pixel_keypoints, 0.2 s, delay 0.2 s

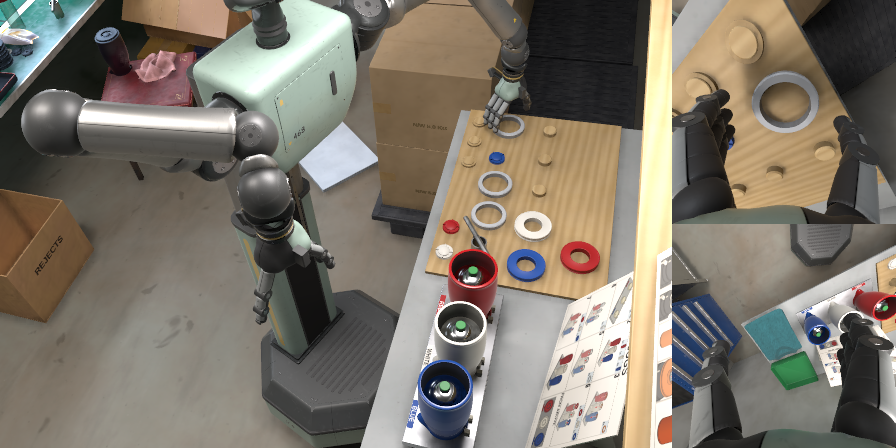R -75 102 1149, 11 63 77, 64 -64 43, 126, tips 0 -75 145, 23 74 147, 0 74 147, -23 74 147. L 531 -335 2094, 12 64 76, 86 -45 25, 121, tips 0 70 146, 23 -68 147, 0 -68 147, -23 -69 147. Base. Camera 2300, -12 -63 -76

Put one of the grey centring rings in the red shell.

R442523500425633500483546500i500500500m500500500r500500500 L673303512687335511653361513t500496499i500504500m500504500r500504500 B500500500
